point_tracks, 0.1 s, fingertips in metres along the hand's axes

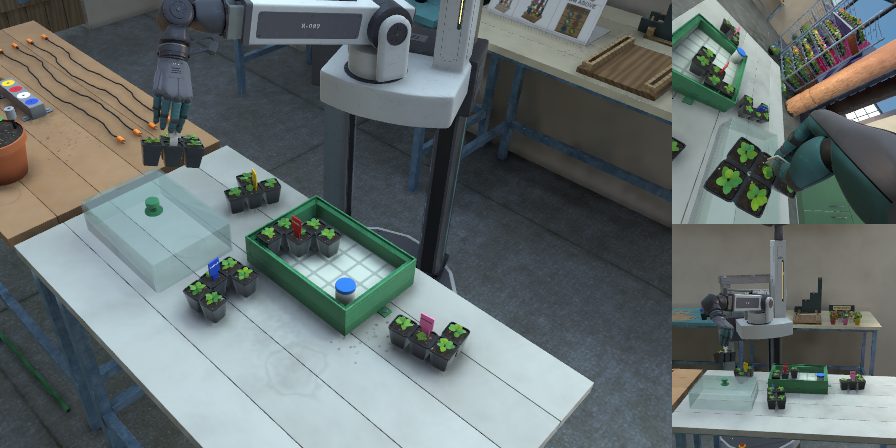R -339 -208 1421, -24 83 49, 30 55 -78, 0, tips 15 40 121, 21 53 120, 4 54 122, -12 49 120, -27 51 106. Base. Camera 1852, 2 -77 -64
0: (182.5, 71.5, 1.361)
1: (174.8, 123.1, 1.428)
2: (175.8, 127.2, 1.413)
3 thumb: (0.015, 0.040, 0.121)
4 index: (0.021, 0.053, 0.120)
5 middle: (0.004, 0.054, 0.122)
6 ring: (-0.012, 0.049, 0.120)
7 little: (-0.027, 0.051, 0.106)
base: (0.000, 0.000, 0.000)

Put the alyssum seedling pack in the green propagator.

0: (185.6, 81.5, 1.329)
1: (177.9, 134.1, 1.395)
2: (179.0, 138.4, 1.380)
3 thumb: (0.017, 0.057, 0.114)
4 index: (0.021, 0.045, 0.118)
5 middle: (0.004, 0.050, 0.120)
7 little: (-0.027, 0.052, 0.107)
